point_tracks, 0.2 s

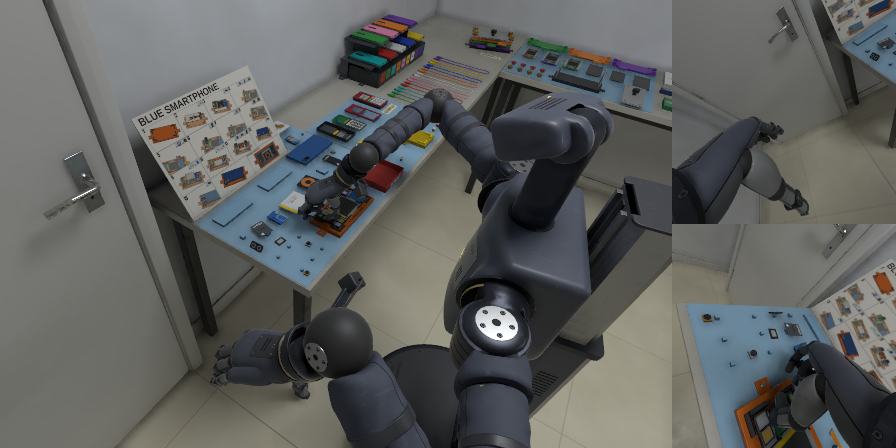R -45 -11 1113, -5 72 69, -99 2 -10, 19, tips 17 23 106, 17 71 108, 7 43 73, -10 40 64, -21 39 59. L -101 224 597, -6 72 69, 93 30 -23, 96, tips 15 12 123, 21 -106 124, 4 -106 125, -13 -107 122, -28 -104 102. Base. Camera 800, 7 -72 -69
0: (320.0, 184.7, 1.030)
1: (325.9, 218.9, 1.115)
2: (311.6, 219.1, 1.111)
3: (0.017, 0.023, 0.106)
4: (0.017, 0.071, 0.108)
5: (0.007, 0.043, 0.073)
6: (-0.010, 0.040, 0.064)
7: (-0.021, 0.039, 0.059)
10: (261.2, 331.7, 0.514)
11: (302.0, 390.8, 0.584)
12: (232.0, 360.1, 0.611)
13: (0.015, 0.012, 0.123)
14: (0.021, -0.106, 0.124)
15: (0.004, -0.106, 0.125)
16: (-0.013, -0.107, 0.122)
17: (-0.028, -0.104, 0.102)
base: (0.000, 0.000, 0.000)

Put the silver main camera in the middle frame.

0: (314.9, 191.0, 1.010)
1: (319.9, 223.5, 1.100)
2: (307.1, 227.5, 1.085)
4: (0.017, 0.070, 0.108)
5: (0.007, 0.043, 0.074)
6: (-0.010, 0.040, 0.065)
10: (260.6, 331.5, 0.514)
11: (301.4, 390.6, 0.584)
12: (231.5, 359.9, 0.610)
